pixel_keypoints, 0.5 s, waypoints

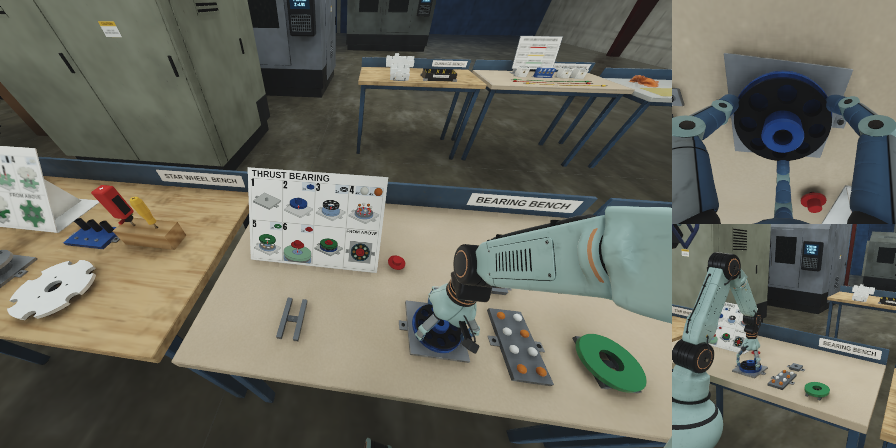R 260 254 586, 0 71 70, -86 -36 36, 105, tips 0 -63 147, 53 29 147, -51 28 147. Base. Camera 632, 0 -71 -70

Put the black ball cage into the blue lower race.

R617613500629668496573626504t500495500i506504500m492505500 B500500500
